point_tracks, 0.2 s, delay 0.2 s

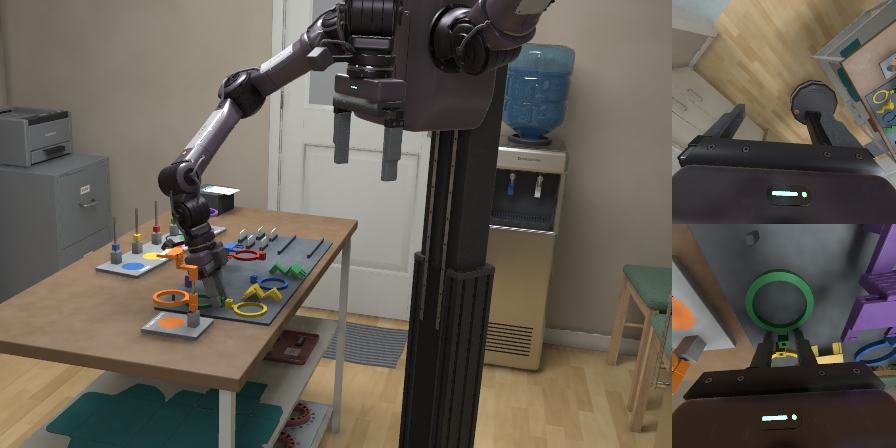R -264 170 1644, 28 94 18, 26 -26 93, 30. L 40 -86 1026, -5 96 28, -53 -26 81, 110. Base. Camera 661, 5 -96 -28
0: (202.2, 248.4, 1.622)
1: (214.0, 302.0, 1.620)
2: (223.0, 294.2, 1.667)
10: (368.7, 76.1, 0.992)
11: (338.8, 153.6, 1.078)
12: (390.3, 171.8, 0.974)
base: (0.000, 0.000, 0.000)

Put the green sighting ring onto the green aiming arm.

0: (202.1, 248.4, 1.621)
1: (216.6, 299.7, 1.634)
2: (220.5, 296.4, 1.653)
10: (368.7, 76.2, 0.992)
11: (338.7, 153.7, 1.078)
12: (390.3, 171.9, 0.973)
